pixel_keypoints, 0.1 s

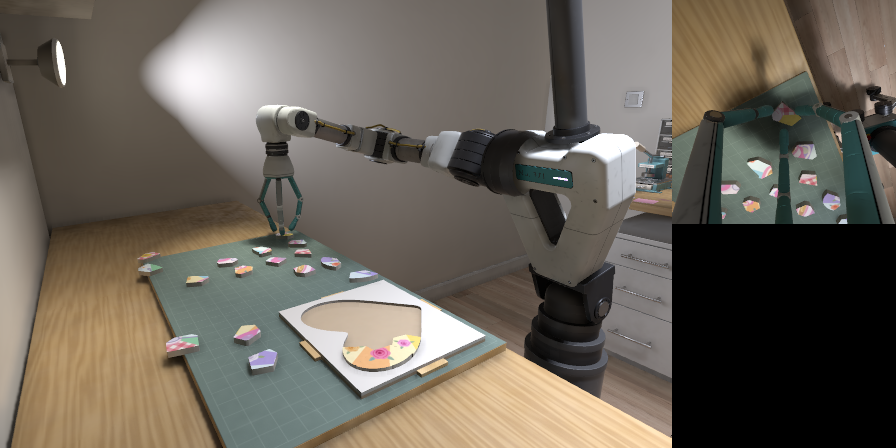R -148 13 1133, 3 96 28, 91 9 -41, 38, tips 0 -25 199, 22 13 199, -22 13 199. Base. Camera 1169, -3 -96 -28

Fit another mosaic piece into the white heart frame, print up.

R443448503436509504456513501t500501500i500500500m500500500 B500500500
